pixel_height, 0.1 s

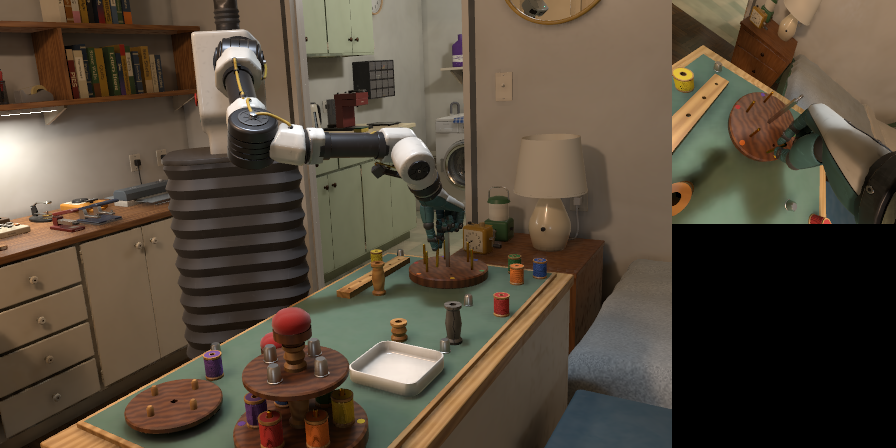R 194 371 1280, -1 100 0, 66 1 75, 0, tips 15 38 124, 16 55 126, 7 44 70, -10 40 63, -22 39 57. Base. Camera 479, -2 24 97, 100 7 0

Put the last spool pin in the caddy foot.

R447241108499512499500t501504499i501496499m500500500r500500500l500500500 B500500500
